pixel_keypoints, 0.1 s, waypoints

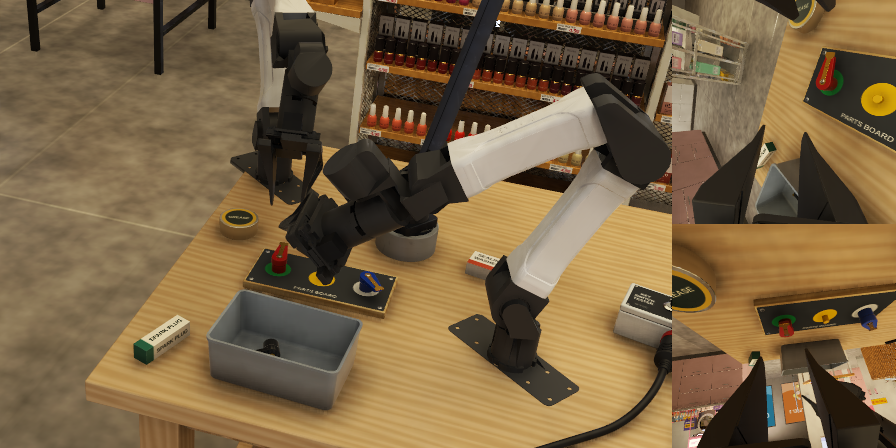R -76 -38 1459, -13 97 -20, 99 13 -5, 44. L -58 14 1329, -77 33 54, 57 73 36, 40. Camera 828, 9 -85 -52

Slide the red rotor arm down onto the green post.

R462342502433448502470455503 L524469501469536500446489501
